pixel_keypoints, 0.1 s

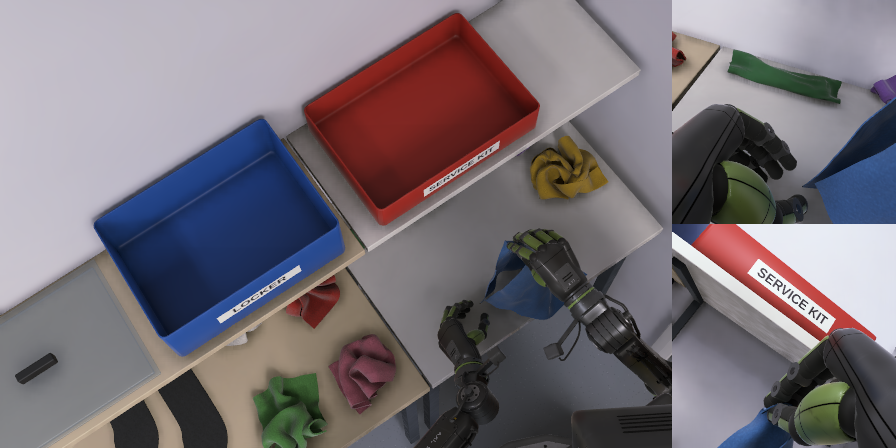R 329 40 1730, -47 -42 78, -40 -68 -61, 0, tips 14 42 124, 22 49 125, 5 51 127, -13 47 122, -28 49 109. L 283 180 1926, 51 -44 74, 81 55 -23, 22, tips 15 -28 124, 21 -66 125, 4 -66 125, -13 -66 121, -28 -68 109. Base. Camera 1932, -10 -37 -92

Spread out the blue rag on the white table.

R721576500t504529485i497485493m500489494r500500500l500500500 L614673501647635501627617503t500500500i500500500m500500500r500500500l500500500 B500500500
